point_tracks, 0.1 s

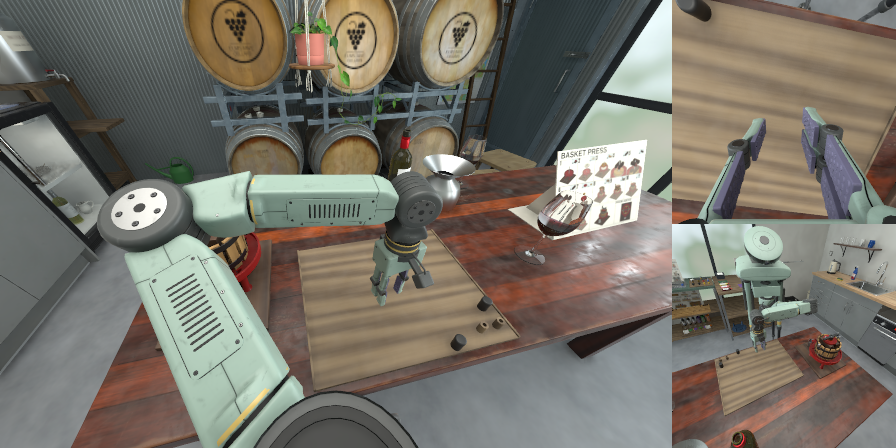R 121 150 512, -1 77 64, -93 24 -29, 40. Base. Head 0 40. Camera 554, 0 -77 -64
0: (397.3, 252.5, 0.435)
1: (398.8, 284.3, 0.521)
2: (376.2, 292.8, 0.503)
base: (0.000, 0.000, 0.000)
head: (-0.001, 0.699)

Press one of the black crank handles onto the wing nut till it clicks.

0: (429.4, 263.4, 0.421)
1: (425.9, 293.9, 0.507)
2: (404.0, 303.7, 0.489)
